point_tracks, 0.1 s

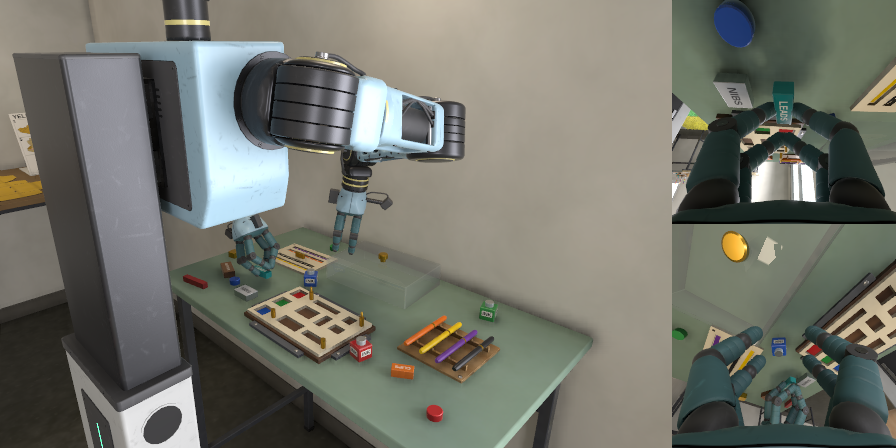R 21 43 1130, -15 92 36, -12 35 -93, 43, tips 19 -30 131, 19 30 131, -19 30 131, -19 -29 131. L -172 104 1162, 39 92 -2, 65 -25 72, 11, tips 19 14 130, 19 -14 131, -19 -5 128, -19 5 128. Base. Camera 557, 0 -94 -35
0: (352.2, 193.1, 1.087)
1: (345.4, 236.1, 1.160)
2: (342.7, 246.4, 1.101)
3: (0.019, -0.030, 0.131)
4: (0.019, 0.030, 0.131)
5: (-0.019, 0.030, 0.131)
6: (-0.019, -0.029, 0.131)
10: (244.8, 220.3, 1.165)
11: (268.7, 263.9, 1.173)
12: (258.9, 268.1, 1.150)
13: (0.019, 0.014, 0.130)
14: (0.019, -0.014, 0.131)
15: (-0.019, -0.005, 0.128)
16: (-0.019, 0.005, 0.128)
base: (0.000, 0.000, 0.000)

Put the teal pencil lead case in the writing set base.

0: (352.4, 193.1, 1.087)
1: (345.7, 236.1, 1.160)
2: (342.9, 246.4, 1.101)
3: (0.019, -0.029, 0.131)
10: (256.1, 225.9, 1.111)
11: (277.5, 273.2, 1.112)
12: (271.0, 275.8, 1.098)
13: (0.019, -0.006, 0.121)
14: (0.019, 0.018, 0.112)
15: (-0.019, 0.016, 0.115)
16: (-0.019, -0.016, 0.115)
